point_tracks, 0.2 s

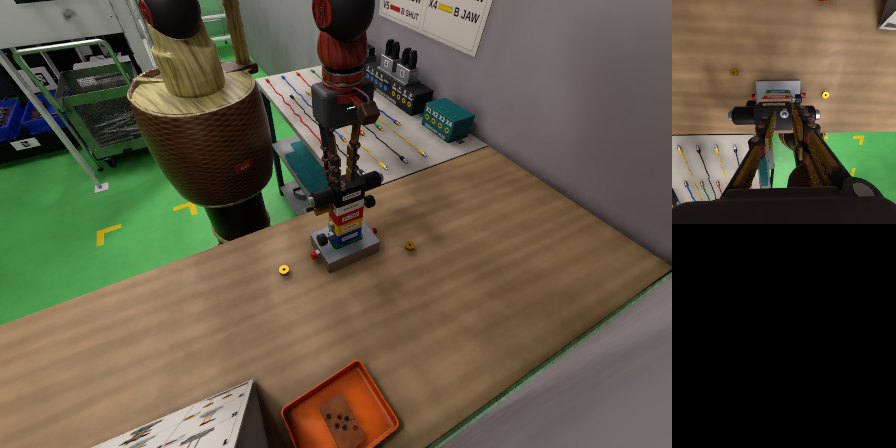R 12 -99 600, 1 68 74, -87 37 -32, 26. Base. Camera 650, 0 -67 -74
0: (341.6, 117.2, 0.512)
1: (351.1, 169.9, 0.608)
2: (331.0, 177.1, 0.593)
base: (0.000, 0.000, 0.000)

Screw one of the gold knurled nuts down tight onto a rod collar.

0: (354.0, 106.7, 0.495)
1: (363.3, 161.9, 0.592)
2: (339.4, 170.4, 0.575)
